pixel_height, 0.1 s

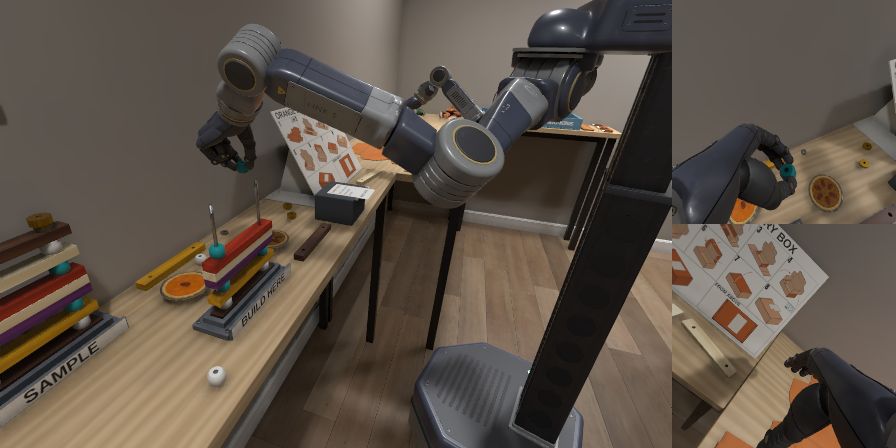R 244 267 1329, -5 100 3, -96 -6 27, 96, tips 15 -12 123, 21 106 124, 4 106 125, -13 107 122, -28 104 102. L -174 189 636, 17 90 41, 92 0 -39, 15, tips 16 -33 123, 24 -63 125, 6 -64 125, -10 -42 56, -22 -42 51. Base. Camera 412, 1 44 90, 100 -2 0

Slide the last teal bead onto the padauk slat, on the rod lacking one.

R398132145t500500500i500500500m500500500r500500500 L240159242500508500485t501481494i498511497m500509496r500500500l500500500 B500500500
